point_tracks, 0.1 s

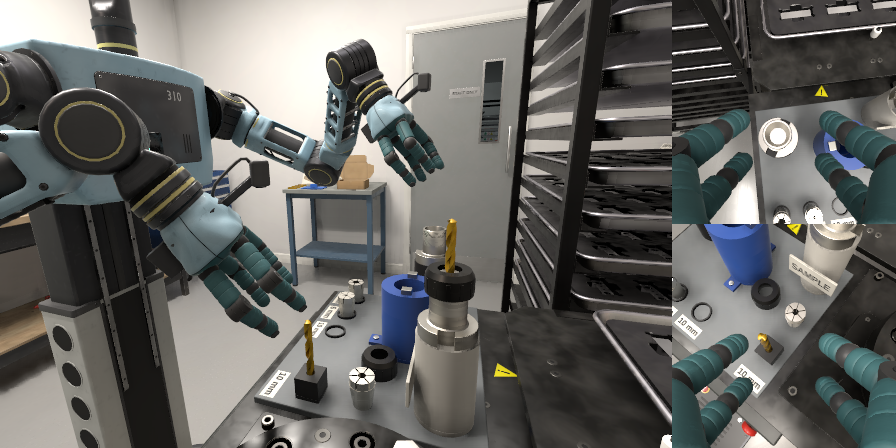R -66 81 363, 60 71 37, 31 22 -92, 49, tips 19 -33 131, 19 33 131, -19 33 131, -19 -33 131. L 146 -91 554, 55 83 -8, -47 23 -85, 48, tips 18 33 131, 19 -32 131, -19 -32 131, -19 32 131. Base. Camera 325, -4 -97 -24
0: (191.3, 219.2, 0.319)
1: (270.6, 284.8, 0.395)
2: (279.9, 311.9, 0.331)
3: (0.019, -0.033, 0.131)
4: (0.019, 0.033, 0.131)
5: (-0.019, 0.033, 0.131)
6: (-0.019, -0.033, 0.131)
10: (382.6, 110.9, 0.564)
11: (417.3, 170.7, 0.525)
12: (427.6, 167.1, 0.583)
13: (0.018, 0.033, 0.131)
14: (0.019, -0.032, 0.131)
15: (-0.019, -0.032, 0.131)
16: (-0.019, 0.032, 0.131)
base: (0.000, 0.000, 0.000)

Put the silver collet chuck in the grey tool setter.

0: (191.6, 219.1, 0.319)
1: (270.7, 284.7, 0.395)
2: (280.0, 311.9, 0.331)
3: (0.019, -0.033, 0.132)
4: (0.019, 0.033, 0.132)
5: (-0.019, 0.033, 0.132)
6: (-0.019, -0.033, 0.132)
10: (382.8, 134.9, 0.574)
11: (418.1, 195.1, 0.537)
12: (426.4, 189.1, 0.597)
15: (-0.019, -0.033, 0.132)
16: (-0.019, 0.033, 0.132)
